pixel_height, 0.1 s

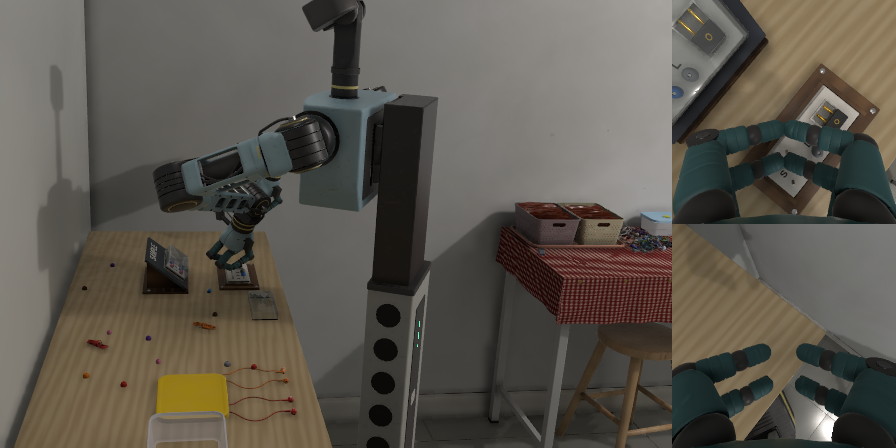R -200 682 2360, -32 91 28, 66 0 75, 21, tips 19 -19 109, 19 18 109, -19 18 109, -19 -18 109. L -241 731 2009, -31 91 28, 66 0 75, 0, tips 19 6 109, 19 -7 108, -19 -7 108, -19 7 108. Base. Camera 765, 2 29 96, 100 -6 0

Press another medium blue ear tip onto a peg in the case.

R254211083t500500500i500500500m500500500r500499500 L216273031500488500500t500500499i500501499m500501499r500499499
